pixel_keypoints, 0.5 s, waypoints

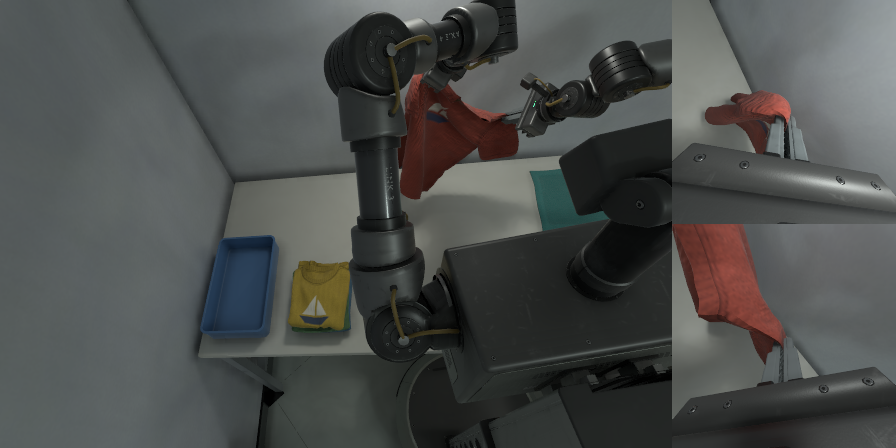R 443 -273 945, -28 -10 96, 41 -91 3, 2. L 222 -351 863, -8 -12 99, 51 -85 -6, 4. Base. Camera 1074, -14 -55 -83

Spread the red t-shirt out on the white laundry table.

R709282448676320459677311460 L594244508582273510579291507 B500500500
